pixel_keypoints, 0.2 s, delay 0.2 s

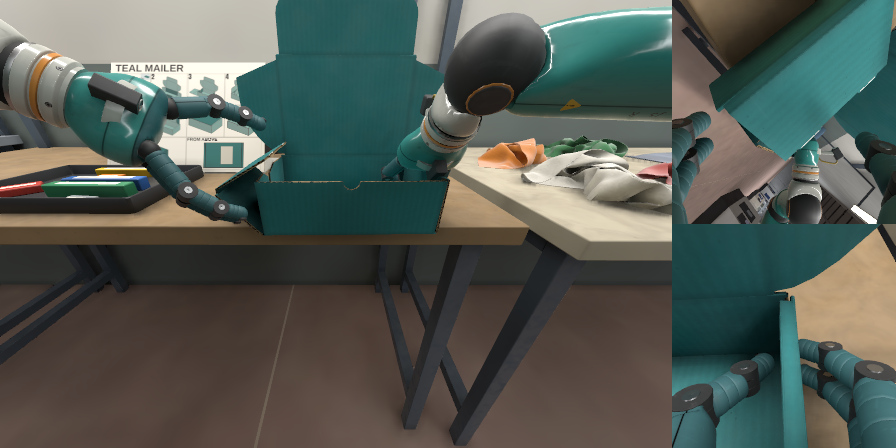R 133 -77 422, 0 25 97, 100 -2 1, 15, tips 0 -16 145, 12 16 147, -12 16 147. L -118 -76 286, 79 26 56, 10 -95 30, 117, tips 0 68 146, 12 -66 147, -12 -66 147. Base. Head 0 28. Camera 964, 0 -88 -47

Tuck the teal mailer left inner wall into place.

R596394508562445507577445506t500509500i500499500m500499500 L284310593416349524367472617t500497500i500503500m500503500 B500500500
